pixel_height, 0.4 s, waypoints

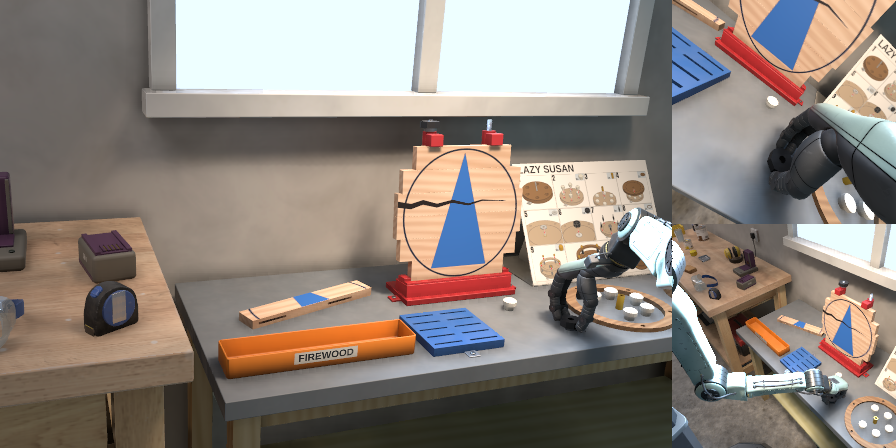R 527 614 1365, 0 100 -1, -36 1 93, 39, tips 19 26 148, 31 84 150, 9 85 150, -13 52 67. Base. Camera 638, 2 31 95, 100 -6 0

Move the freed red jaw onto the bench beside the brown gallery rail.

R571285091503500500523t501489500i500512500m500513500r500496511 B500500500
